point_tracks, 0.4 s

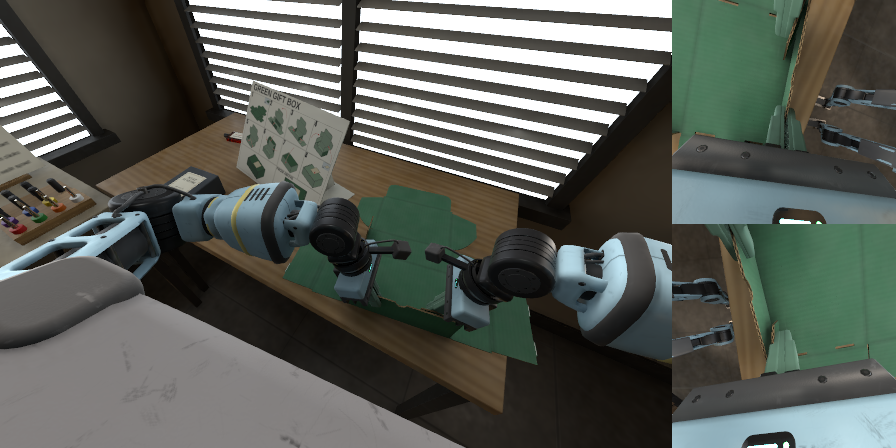R 197 170 486, -25 57 78, 34 -71 62, 0. L 81 154 496, 39 72 58, -34 70 -63, 3. Base. Head 22 48. Camera 537, 0 -67 -74
0: (474.4, 285.4, 0.393)
1: (432.3, 312.0, 0.480)
2: (433.1, 302.8, 0.493)
10: (354.2, 261.4, 0.427)
11: (373.3, 302.9, 0.488)
12: (375.9, 293.2, 0.503)
base: (0.000, 0.000, 0.000)
head: (0.383, 0.839)

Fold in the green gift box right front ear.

0: (481.1, 279.1, 0.379)
1: (436.5, 307.5, 0.467)
2: (437.3, 298.2, 0.479)
10: (354.2, 261.3, 0.427)
11: (373.4, 302.3, 0.489)
12: (375.7, 293.6, 0.502)
